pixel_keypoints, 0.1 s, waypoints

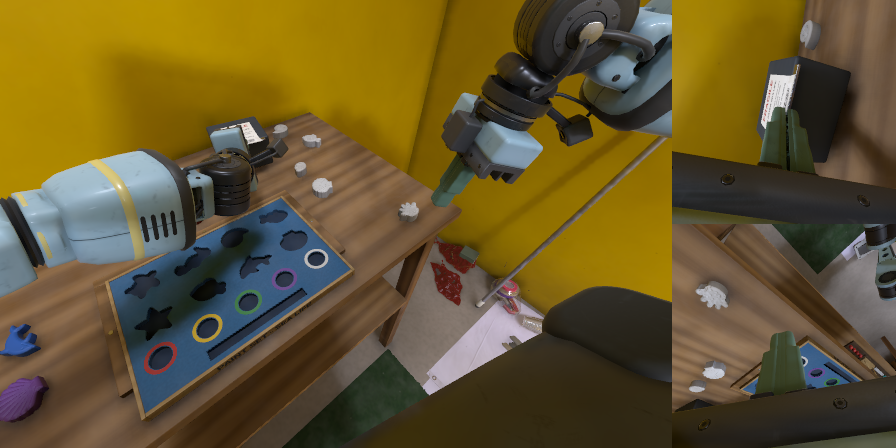R 151 -39 389, -26 66 70, 9 74 -67, 0. L -197 -165 579, -17 -52 84, 13 83 55, 0. Base. Head -24 48. Camera 405, 0 -67 -74

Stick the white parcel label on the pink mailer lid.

R661340501 L397406492408389498404371493 B500500500 E502501
